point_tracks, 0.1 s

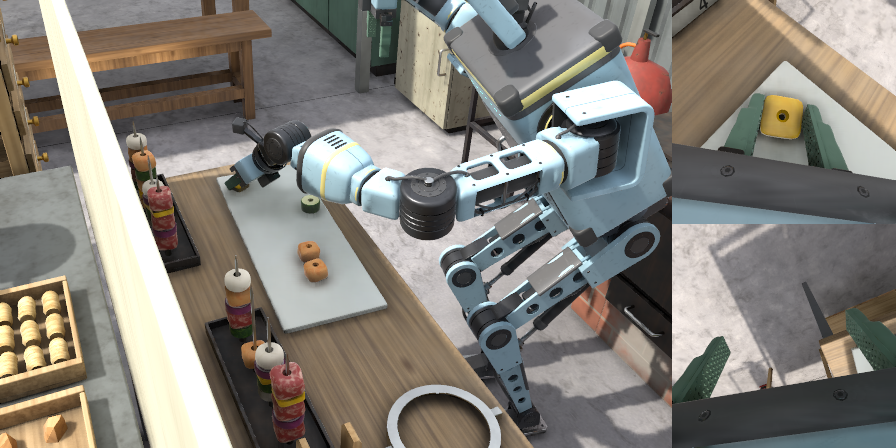R 95 -417 1606, -2 81 59, 20 58 -79, 110. L -208 -95 1504, -56 29 78, 64 -45 62, 37. Base. Camera 848, 2 -81 -59
0: (379.7, -12.4, 1.535)
1: (369.9, 29.9, 1.658)
2: (383.7, 51.5, 1.555)
10: (264.7, 158.2, 1.411)
11: (247.4, 173.1, 1.522)
12: (228.0, 184.1, 1.486)
base: (0.000, 0.000, 0.000)

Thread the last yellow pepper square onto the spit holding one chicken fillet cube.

10: (264.8, 156.1, 1.408)
11: (247.1, 171.2, 1.519)
12: (228.0, 181.9, 1.483)
